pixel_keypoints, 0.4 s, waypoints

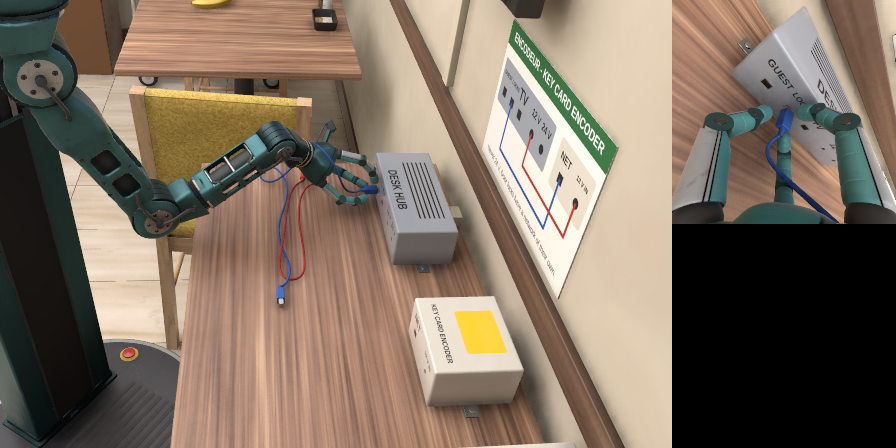R 63 -81 1403, 85 42 32, 22 27 -94, 34, tips 0 -25 153, 22 13 152, -22 13 153. Base. Camera 855, 7 -78 -62

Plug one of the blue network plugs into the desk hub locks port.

R483405488524440494532445501t500504499i497498499m503498499 B500500500
